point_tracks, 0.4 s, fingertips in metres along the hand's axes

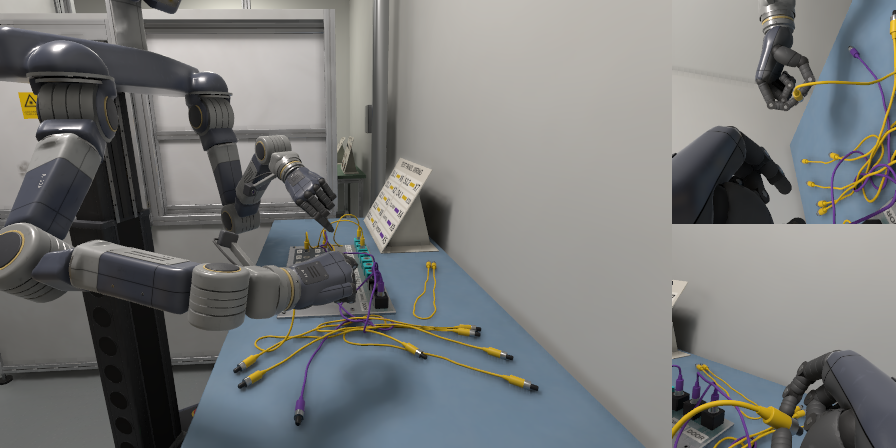R 5 111 626, 28 49 83, 82 -57 6, 2, tips 18 35 106, 21 57 108, 7 45 63, -11 43 56, -22 42 51. L -17 4 786, 64 76 14, -9 -11 99, 12, tips 15 -27 124, 15 -66 125, 6 -43 74, -10 -40 66, -21 -39 59. Base. Camera 405, -1 -96 -26
0: (314.3, 259.7, 0.527)
1: (332.5, 292.1, 0.626)
2: (342.9, 284.6, 0.627)
3 thumb: (0.018, 0.035, 0.106)
4 index: (0.021, 0.057, 0.108)
5 middle: (0.007, 0.045, 0.063)
6 ring: (-0.011, 0.043, 0.056)
7 little: (-0.022, 0.042, 0.051)
10: (290.1, 181.1, 0.769)
11: (326.4, 223.9, 0.802)
12: (327.5, 225.6, 0.770)
13 thumb: (0.015, -0.027, 0.124)
14 index: (0.015, -0.066, 0.125)
15 middle: (0.006, -0.043, 0.074)
16 ring: (-0.010, -0.040, 0.066)
17 little: (-0.021, -0.039, 0.059)
base: (0.000, 0.000, 0.000)

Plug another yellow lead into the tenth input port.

0: (305.1, 254.4, 0.596)
1: (321.5, 264.4, 0.711)
2: (329.4, 257.9, 0.710)
3 thumb: (0.019, 0.040, 0.104)
4 index: (0.020, 0.050, 0.103)
10: (263.4, 183.7, 0.770)
11: (309.2, 219.4, 0.780)
12: (306.2, 220.3, 0.748)
15 middle: (0.006, -0.043, 0.073)
17 little: (-0.021, -0.039, 0.058)
